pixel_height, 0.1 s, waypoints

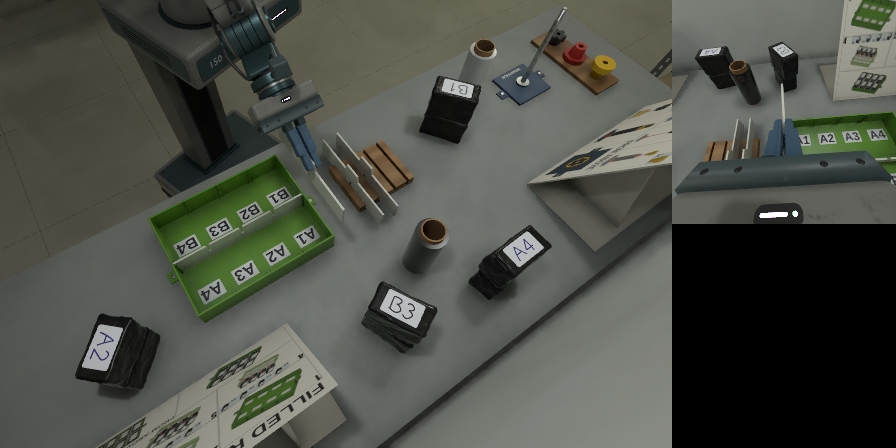R -27 555 395, 44 60 -67, -84 0 -55, 3. Camera 741, 2 89 45, 100 -3 0

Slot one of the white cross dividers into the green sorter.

R280176186499501500497
